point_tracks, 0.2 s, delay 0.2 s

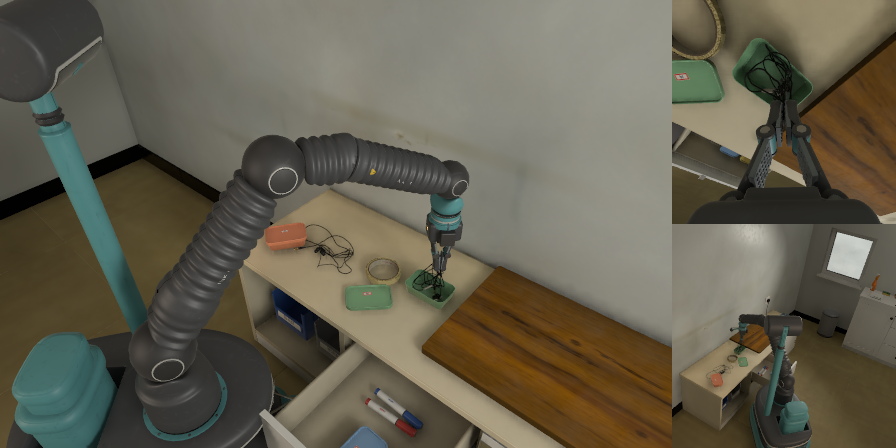R 243 93 1129, 4 79 61, 100 -5 -1, 2. Camera 1282, -4 -79 -61
0: (443.3, 222.0, 1.056)
1: (433.9, 262.6, 1.129)
2: (443.1, 262.2, 1.129)

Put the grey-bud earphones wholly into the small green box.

0: (441.6, 226.4, 1.066)
1: (432.7, 265.8, 1.141)
2: (441.3, 266.7, 1.137)
